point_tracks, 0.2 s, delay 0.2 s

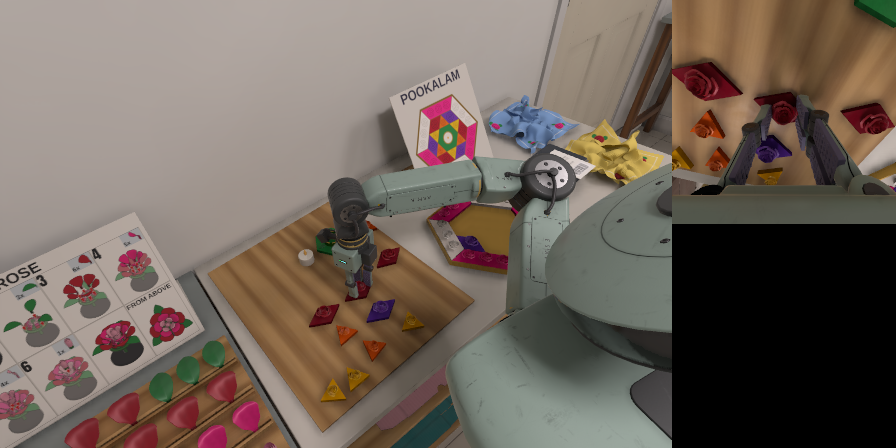R 50 135 908, 12 72 69, 53 -63 57, 31. Base. Camera 761, -12 -72 -68
0: (352.6, 246.9, 0.826)
1: (351.5, 291.0, 0.894)
2: (362.6, 274.9, 0.923)
base: (0.000, 0.000, 0.000)

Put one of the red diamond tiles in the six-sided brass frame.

0: (352.0, 241.5, 0.815)
1: (354.4, 281.6, 0.891)
2: (358.9, 275.2, 0.903)
